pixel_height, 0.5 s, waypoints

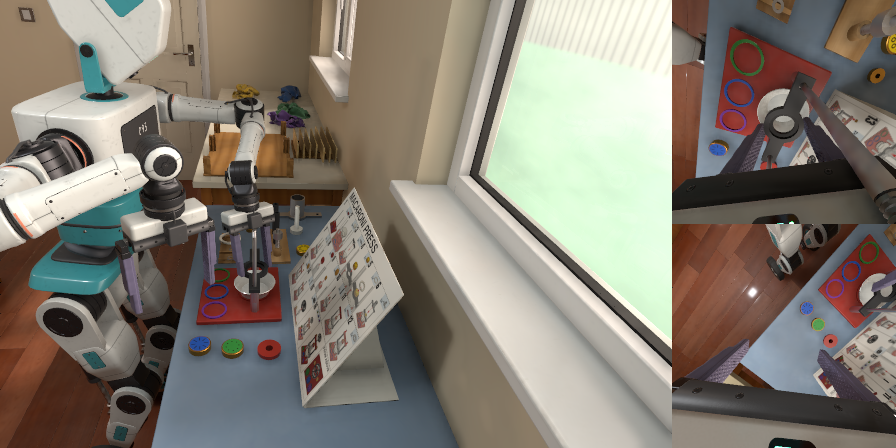R -252 519 625, 0 100 0, 73 0 68, 128. L -159 686 944, 14 98 -17, 78 0 63, 71. Base. Camera 786, 4 49 87, 100 -9 0

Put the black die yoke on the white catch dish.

R174289267 L254266099500500501513
